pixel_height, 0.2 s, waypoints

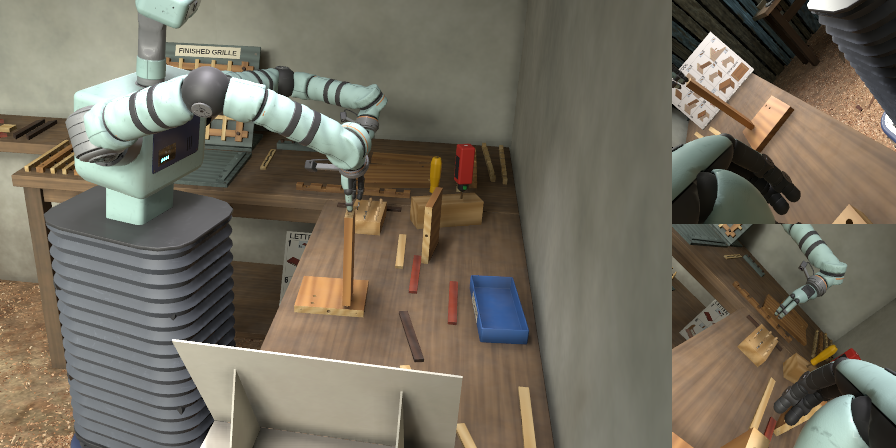R 48 638 1541, 3 99 11, 24 -12 96, 43, tips 13 12 104, 18 68 106, 4 67 105. L 70 730 1967, 0 100 -2, 24 2 97, 19, tips 13 -23 105, 17 -55 106, 4 -55 105. Base. Camera 893, 1 41 91, 100 -2 0

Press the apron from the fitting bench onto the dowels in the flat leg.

R352206241500500500501t500499500i500500500m500500500 L356171163500500500499t500500500i500500499m500500500 B500500500
